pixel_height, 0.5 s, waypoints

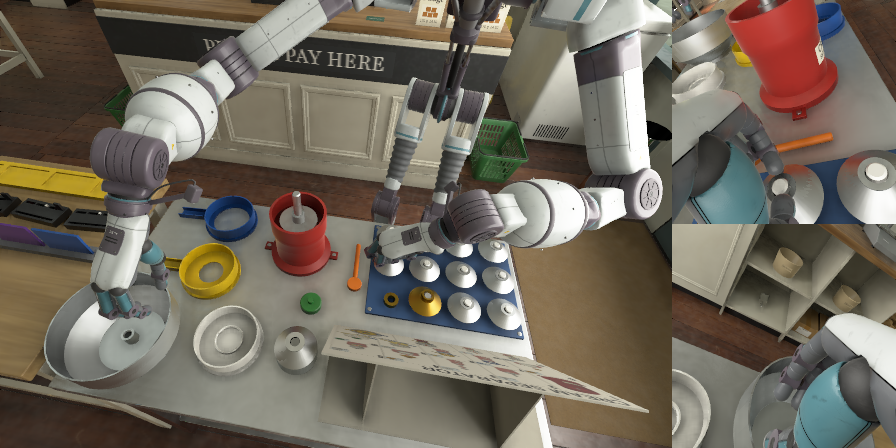R -325 554 284, 0 100 0, -34 0 -94, 32, tips 21 32 153, 30 84 154, 6 85 154. L 155 677 452, -3 99 17, 99 1 13, 11, tips 24 -36 132, 26 -80 135, 8 -54 88. Camera 712, 2 77 64, 100 -3 0

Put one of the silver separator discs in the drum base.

R149294158500500500520t500489500i500511500m500511500 L390256045500499499497t500498499i500502500m500500496
